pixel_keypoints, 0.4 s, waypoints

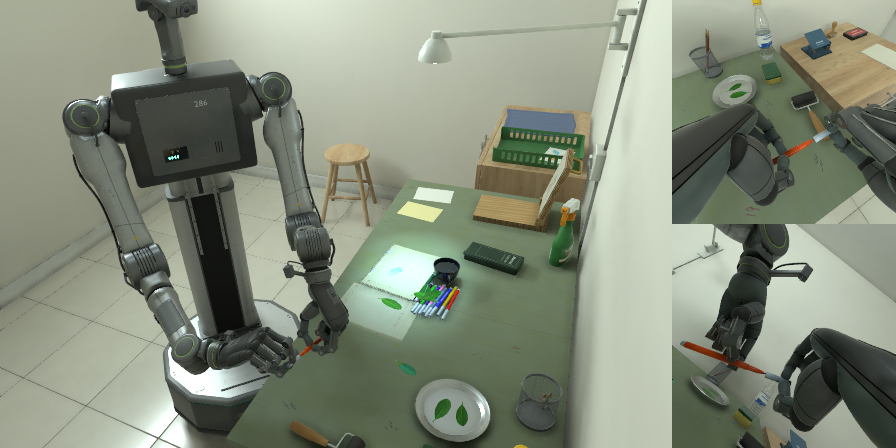R -89 311 1081, 87 49 -6, 40 -77 -50, 0, tips 21 45 127, 22 63 129, 8 54 75, -12 52 67, -26 50 61. L -60 293 1165, -41 85 32, -80 -50 31, 0, tips 21 -46 127, 22 -66 130, 8 -54 75, -12 -51 67, -26 -50 61. Camera 1738, -5 -85 -53

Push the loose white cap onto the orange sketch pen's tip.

R416665512t505523486i505480487m500500500r500500500l501500500 Lt504478485i505523484m500500500r500500500l501500500
